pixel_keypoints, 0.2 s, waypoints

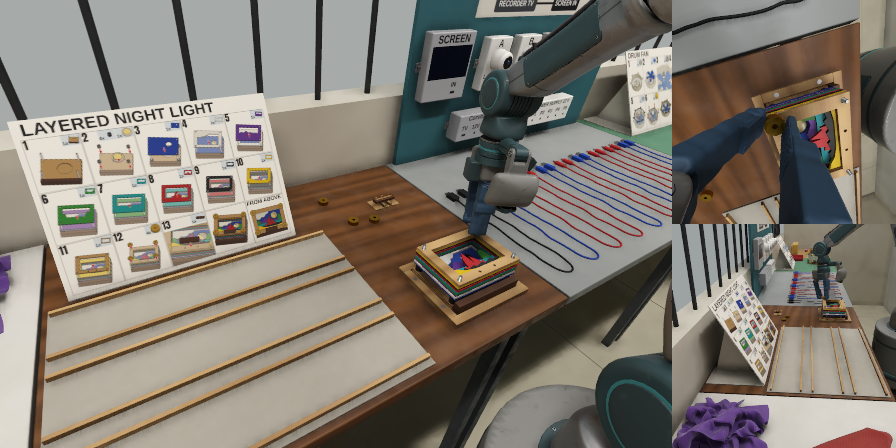R 274 7 729, -5 89 46, -5 46 -89, 24. Base. Camera 503, 5 -81 -59

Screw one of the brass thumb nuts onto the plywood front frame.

R656417498638500485635506517 B500500500
